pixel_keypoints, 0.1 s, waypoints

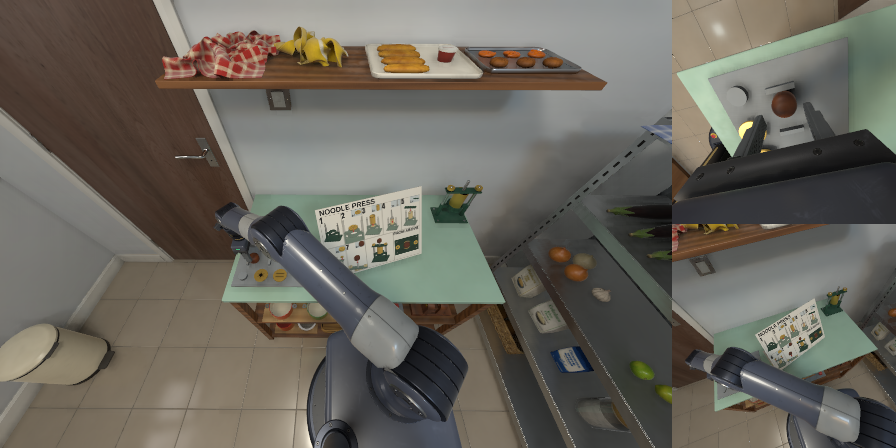R -341 112 896, 0 62 78, -3 -78 62, 56. Base. Head 0 52. Camera 848, 0 -62 -79

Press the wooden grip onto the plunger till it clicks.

R406521526414558524418533522 B500501500 E502497
